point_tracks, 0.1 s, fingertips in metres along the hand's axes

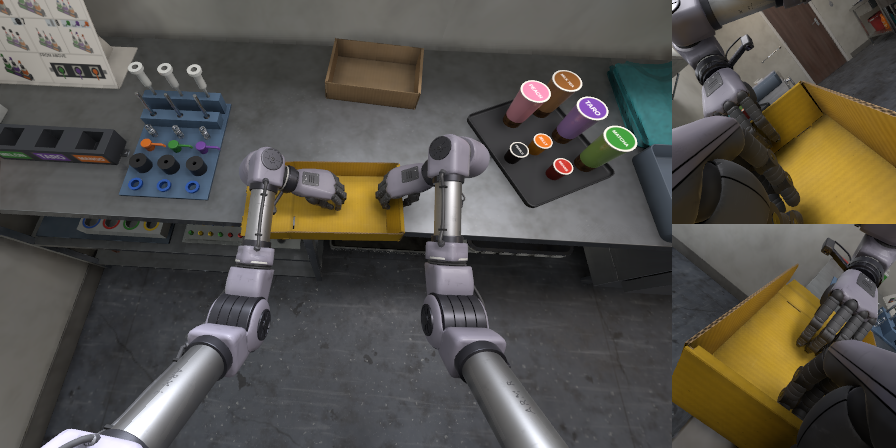R 157 -53 766, -2 36 93, -100 -3 -1, 23, tips 15 29 123, 22 66 124, 5 68 124, -13 68 122, -33 69 110. L -9 -49 776, 35 34 87, -94 9 34, 3, tips 16 -40 124, 21 -59 125, 5 -59 126, -12 -59 122, -31 -60 109. Base. Head 3 69. Camera 1564, 0 -37 -93
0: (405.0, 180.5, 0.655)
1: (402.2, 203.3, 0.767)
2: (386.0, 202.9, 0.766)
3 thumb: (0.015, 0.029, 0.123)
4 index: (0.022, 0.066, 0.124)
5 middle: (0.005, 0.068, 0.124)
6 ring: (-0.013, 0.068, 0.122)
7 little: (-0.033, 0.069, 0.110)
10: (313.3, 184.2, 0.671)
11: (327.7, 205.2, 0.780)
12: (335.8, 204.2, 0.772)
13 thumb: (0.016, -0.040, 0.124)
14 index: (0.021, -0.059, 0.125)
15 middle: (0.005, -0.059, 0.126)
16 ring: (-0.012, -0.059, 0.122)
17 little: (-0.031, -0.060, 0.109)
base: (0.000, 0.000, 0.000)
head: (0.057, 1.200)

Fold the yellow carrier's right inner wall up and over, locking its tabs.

0: (403.9, 184.9, 0.664)
1: (398.7, 206.9, 0.775)
2: (388.8, 206.7, 0.775)
3 thumb: (0.016, 0.042, 0.119)
4 index: (0.021, 0.059, 0.123)
5 middle: (0.005, 0.064, 0.124)
6 ring: (-0.013, 0.065, 0.122)
7 little: (-0.032, 0.066, 0.110)
10: (312.8, 191.6, 0.687)
11: (320.6, 212.6, 0.801)
12: (341.1, 210.2, 0.781)
13 thumb: (0.016, -0.004, 0.127)
15 middle: (0.005, -0.058, 0.125)
